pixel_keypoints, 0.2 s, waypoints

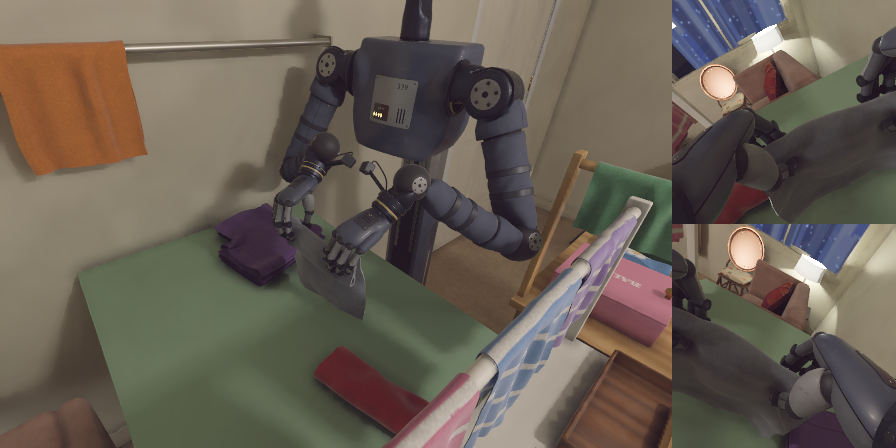R -90 23 822, 1 97 26, -73 18 -66, 21, tips 16 30 124, 21 66 126, 4 66 125, -12 62 122, -27 62 109. L 3 79 735, -31 77 55, 73 -18 66, 10, tips 17 -38 123, 21 -63 125, 4 -63 125, -13 -59 122, -28 -60 109. Base. Camera 1441, 3 -85 -53

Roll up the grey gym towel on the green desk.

R459437500466511494457515506t499507498i500494499m500498499r500499500l500501500 L520488500504553496497556504t500489496i499508498m500505498r500501500l500499500 B500500500
